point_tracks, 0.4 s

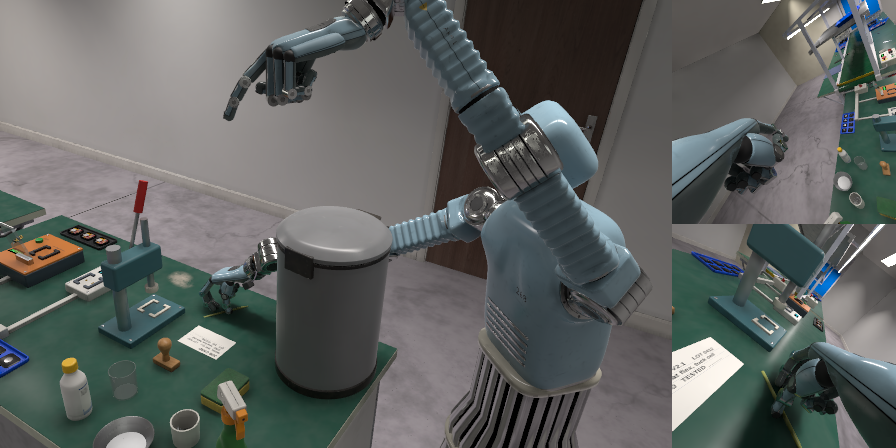R -315 229 1378, -1 93 36, -90 -16 40, 30, tips 16 66 127, 25 113 127, 7 112 127, -9 63 72, -21 61 63. L -78 -164 741, -6 90 43, 96 -6 27, 0, tips 34 -119 86, 32 -167 127, 6 -63 69, -9 -58 63, -21 -58 57. Camera 840, 6 -90 -43
0: (217.6, 266.7, 1.335)
1: (228.3, 308.1, 1.368)
2: (213.5, 303.9, 1.388)
3: (0.016, 0.066, 0.127)
4: (0.025, 0.113, 0.127)
5: (0.007, 0.112, 0.127)
6: (-0.009, 0.063, 0.072)
7: (-0.021, 0.061, 0.063)
10: (283.5, 25.9, 0.689)
11: (288.8, 112.5, 0.744)
12: (275.4, 112.6, 0.738)
13: (0.034, -0.119, 0.086)
14: (0.032, -0.167, 0.127)
15: (0.006, -0.063, 0.069)
16: (-0.009, -0.058, 0.063)
17: (-0.021, -0.058, 0.057)

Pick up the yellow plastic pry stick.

0: (217.6, 268.2, 1.337)
1: (226.5, 308.8, 1.372)
2: (216.0, 306.0, 1.387)
3: (0.016, 0.074, 0.126)
4: (0.026, 0.106, 0.127)
5: (0.006, 0.105, 0.127)
6: (-0.010, 0.063, 0.072)
7: (-0.020, 0.061, 0.063)
10: (283.5, 26.0, 0.689)
11: (288.7, 112.6, 0.744)
12: (275.3, 112.7, 0.738)
15: (0.006, -0.062, 0.069)
16: (-0.009, -0.058, 0.064)
